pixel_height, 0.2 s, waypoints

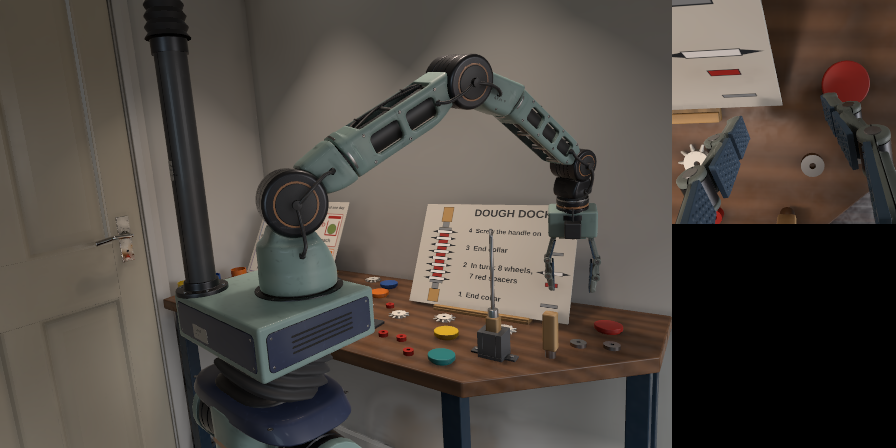R 516 356 1038, 8 98 17, 91 0 -42, 70. Base. Camera 472, -1 17 99, 100 8 0

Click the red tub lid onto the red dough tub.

R594291094501504498501 B500500500
